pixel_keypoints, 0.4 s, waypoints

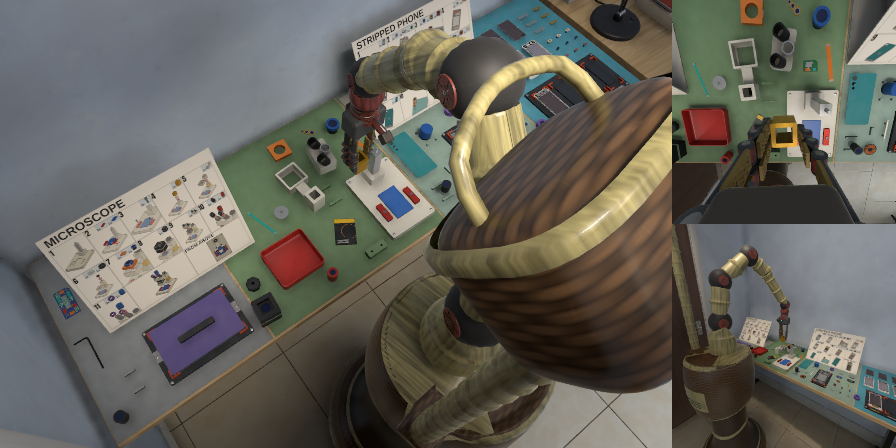R 56 -166 1308, -4 47 88, 79 -53 32, 37. Base. Camera 2092, 3 -46 -89

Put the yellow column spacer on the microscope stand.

R546325530538374532544368523 B500501500
